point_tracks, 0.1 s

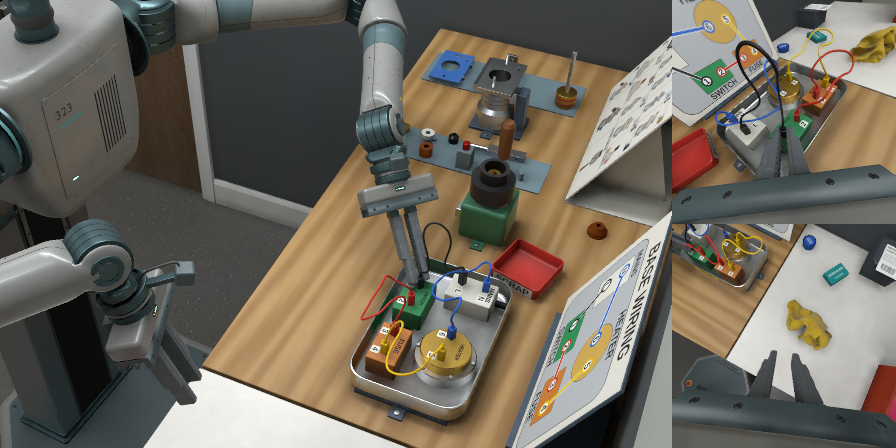R -202 219 1273, 31 70 64, -8 69 -72, 27. L 141 88 1614, 25 97 0, -94 24 -25, 11. Base. Camera 1245, 0 -73 -69
0: (147.9, 328.4, 1.197)
1: (190.0, 370.1, 1.290)
2: (183.4, 398.1, 1.257)
10: (399.5, 206.7, 1.614)
11: (408.4, 276.3, 1.610)
12: (424.9, 271.8, 1.618)
base: (0.000, 0.000, 0.000)

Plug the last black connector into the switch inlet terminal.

0: (147.8, 328.7, 1.197)
1: (190.0, 370.3, 1.290)
2: (183.3, 398.4, 1.257)
10: (400.1, 206.6, 1.613)
11: (404.7, 277.4, 1.607)
12: (429.7, 270.6, 1.618)
